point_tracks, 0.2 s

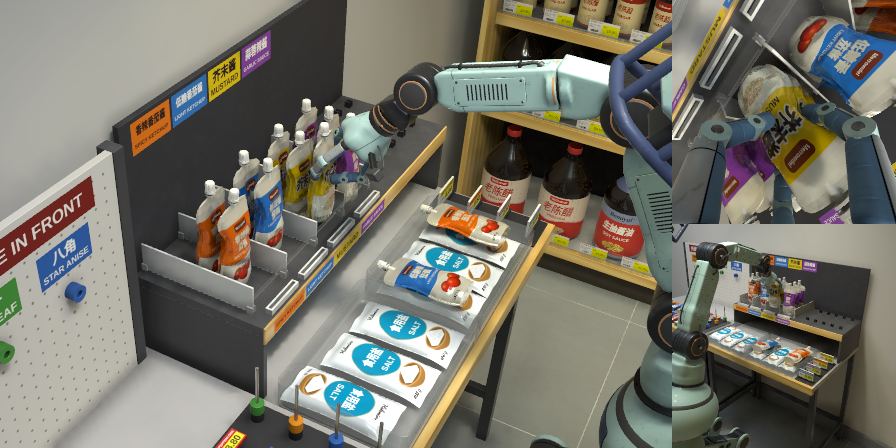R -15 -98 1656, -62 50 60, -73 -66 -20, 39, tips 0 -20 146, 28 13 148, -29 14 147. Base. Camera 1214, 4 -80 -60
0: (369.2, 132.2, 1.584)
1: (338.7, 180.1, 1.662)
2: (315.0, 158.4, 1.650)
3: (0.000, -0.020, 0.146)
4: (0.028, 0.013, 0.148)
5: (-0.029, 0.014, 0.147)
base: (0.000, 0.000, 0.000)

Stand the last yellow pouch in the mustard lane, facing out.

0: (368.8, 141.0, 1.596)
1: (335.4, 185.5, 1.672)
2: (317.8, 169.6, 1.663)
4: (0.023, 0.013, 0.146)
5: (-0.024, 0.014, 0.146)
